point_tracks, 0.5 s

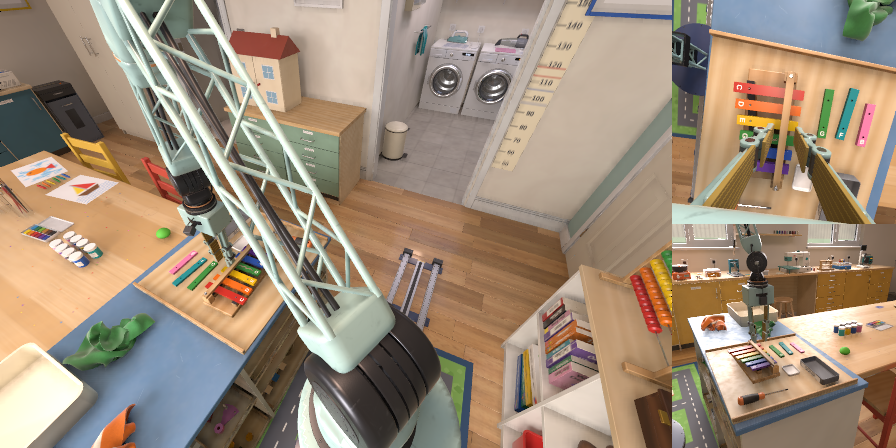R -400 118 959, -1 73 69, -91 -29 30, 40. Camera 1648, 0 -72 -69
0: (212.7, 232.5, 0.876)
1: (229.6, 258.9, 0.950)
2: (216.3, 253.4, 0.968)

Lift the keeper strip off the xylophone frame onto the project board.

0: (212.6, 234.0, 0.879)
1: (229.7, 260.1, 0.953)
2: (216.4, 254.6, 0.970)
